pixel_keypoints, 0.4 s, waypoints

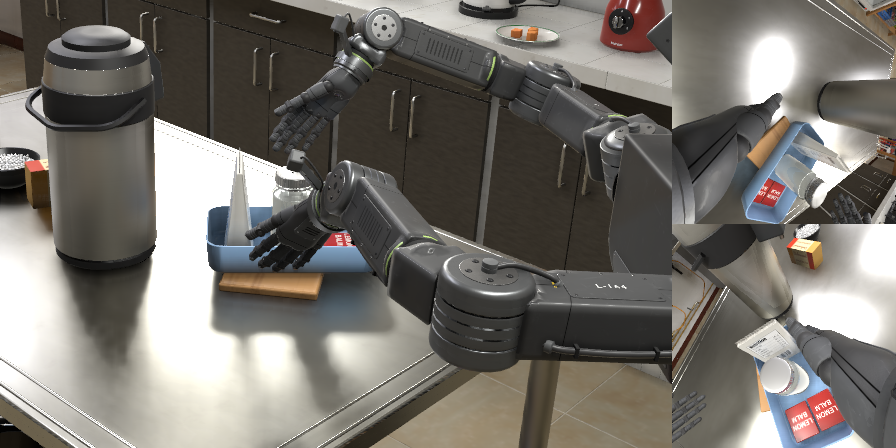R -36 -142 1666, -12 81 -57, -75 30 59, 23, tips 47 87 62, 22 118 84, 4 128 86, -15 121 82, -34 103 72. L -69 -26 1471, -23 -38 90, 49 -84 -23, 23, tips 47 -87 62, 22 -119 83, 4 -126 89, -15 -122 82, -34 -103 71. Camera 786, 5 -91 -42

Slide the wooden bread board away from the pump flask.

R507240445513340458485347456i501503497m500501500r500500500l500500500 L468536412457469423440519421t500500500i500498497m500498497r500500500l500500500
